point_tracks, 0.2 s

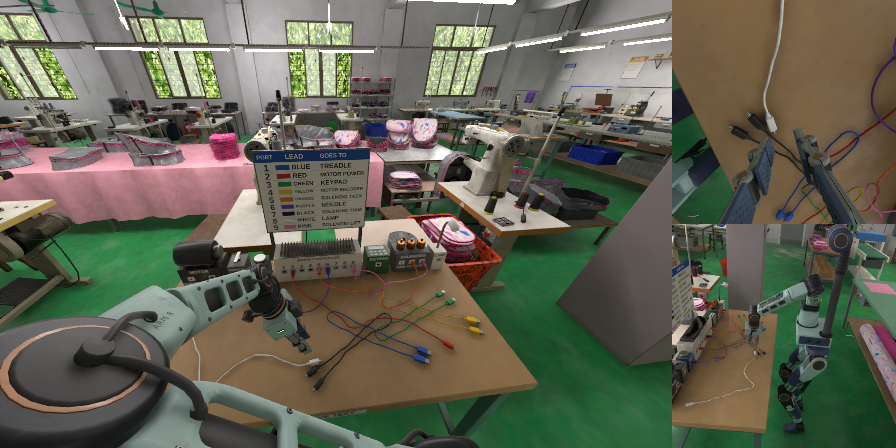R -90 335 641, 32 75 58, -24 -53 81, 30. Base. Head -6 32. Camera 723, 0 -85 -53
0: (284.8, 319.0, 0.571)
1: (304.8, 348.6, 0.621)
2: (302.5, 331.9, 0.662)
base: (0.000, 0.000, 0.000)
head: (-0.102, 0.563)

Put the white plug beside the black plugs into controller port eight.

0: (287.6, 323.0, 0.567)
1: (307.5, 353.5, 0.613)
2: (306.2, 336.2, 0.655)
head: (-0.101, 0.561)
